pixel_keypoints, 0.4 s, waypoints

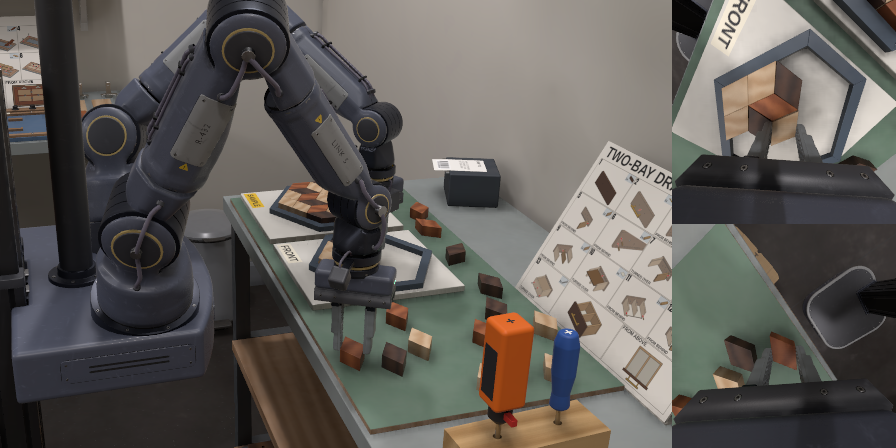R 25 174 1335, -3 92 38, -98 -11 18, 33. L 64 38 1621, -3 93 38, 66 -26 70, 33. Base. Camera 707, 3 -92 -38

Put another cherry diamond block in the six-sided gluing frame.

R519566500531679500500672499 L538436500546522503523539497 B500500500
